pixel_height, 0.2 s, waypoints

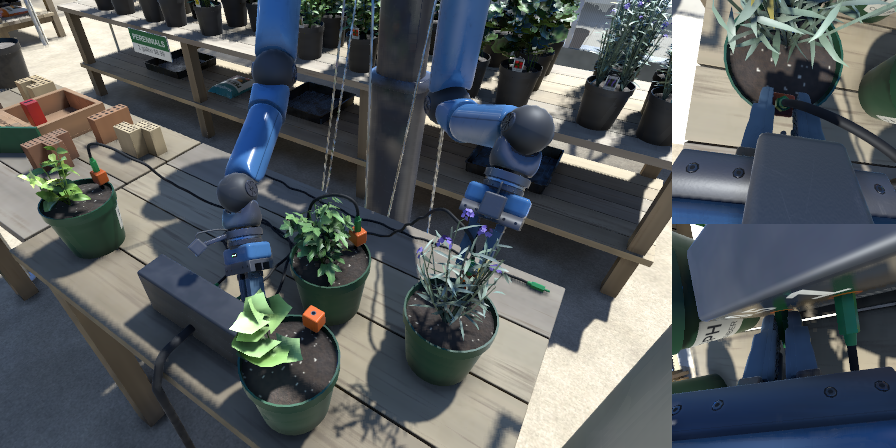R -147 611 463, 17 68 -71, -65 62 44, 11. L 220 485 466, -34 80 -50, -83 0 56, 22. Base. Camera 669, 0 65 76, 100 0 0

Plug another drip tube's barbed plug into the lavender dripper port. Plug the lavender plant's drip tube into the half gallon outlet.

R256309058500500500489 L471260185500500500500 B499500500
